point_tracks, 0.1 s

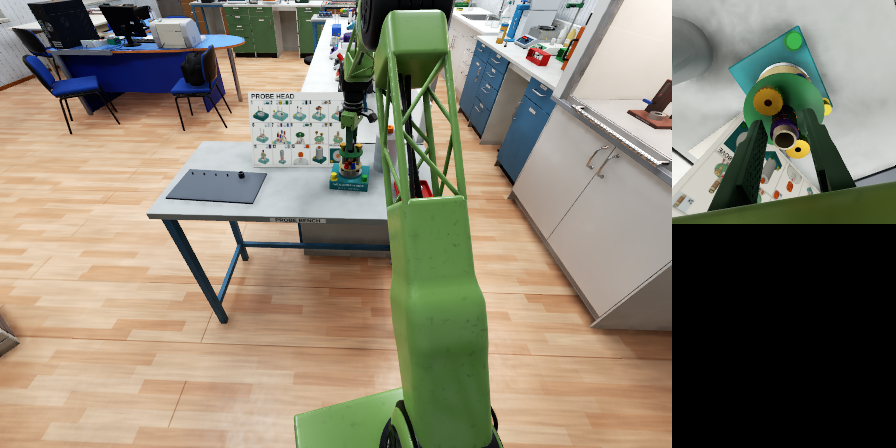R 57 -289 1059, 0 73 69, -36 64 -68, 38. Base. Camera 679, 0 -73 -69
0: (351.7, 113.3, 0.977)
1: (352.7, 141.8, 1.079)
2: (347.7, 148.9, 1.040)
base: (0.000, 0.000, 0.000)

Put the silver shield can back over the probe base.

0: (352.4, 105.0, 0.958)
1: (353.4, 134.8, 1.060)
2: (348.3, 141.8, 1.021)
